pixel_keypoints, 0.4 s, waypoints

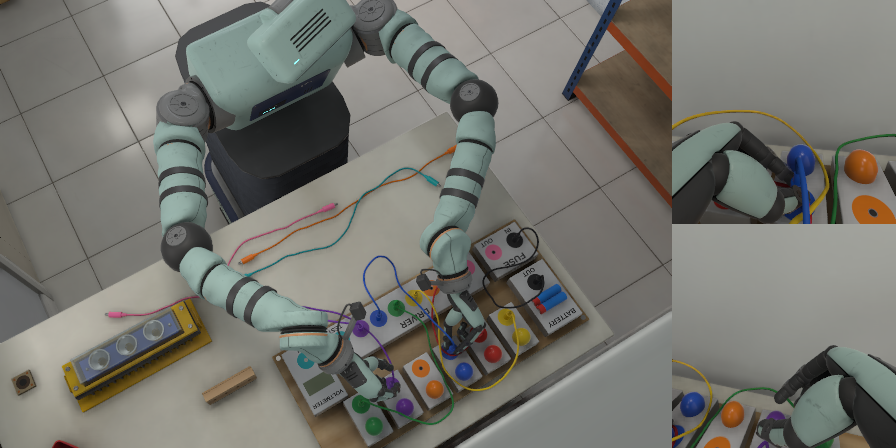R 97 265 1183, 60 10 79, 34 86 -37, 10, tips 13 23 105, 13 55 105, 6 36 63. L 222 231 1288, -32 85 43, -87 -44 23, 1, tips 16 -28 104, 14 -46 106, 5 -38 53. Base. Camera 2180, -1 -39 -92

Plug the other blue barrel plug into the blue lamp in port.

R515736500551712500559742499t500500500i500500500m500500500 L643606498610677499623687498t497505500i498492500m500501508 B500500500
